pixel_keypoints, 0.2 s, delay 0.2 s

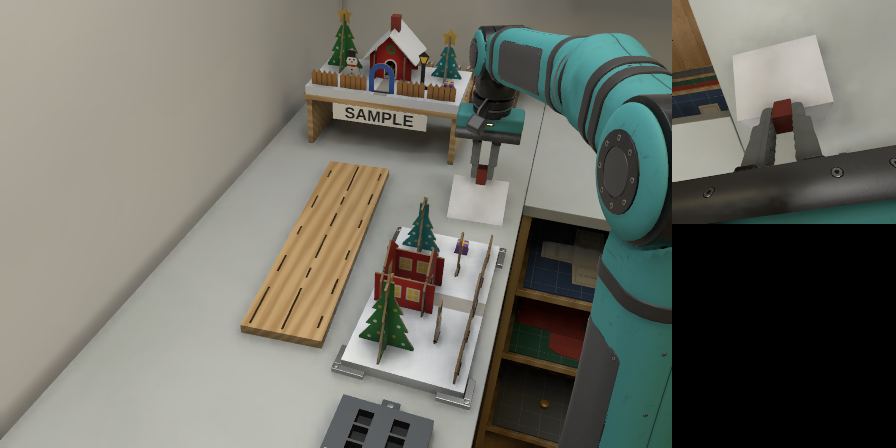R 268 -97 1127, 1 80 60, -96 -16 23, 17. Camera 1497, -1 -80 -60

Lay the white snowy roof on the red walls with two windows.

R655288459655385463637382462
